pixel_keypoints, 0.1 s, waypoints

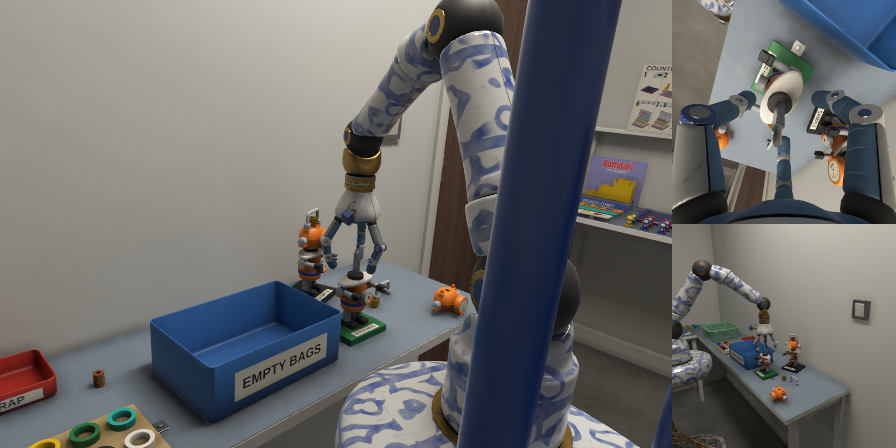R 37 75 1001, -6 96 28, -71 -24 66, 71, tips 0 -44 147, 38 22 147, -38 22 147. Base. Camera 1305, 6 -96 -28

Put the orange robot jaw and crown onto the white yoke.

R522452494536548491501529496t500500500i501501500m500501500 B500501500
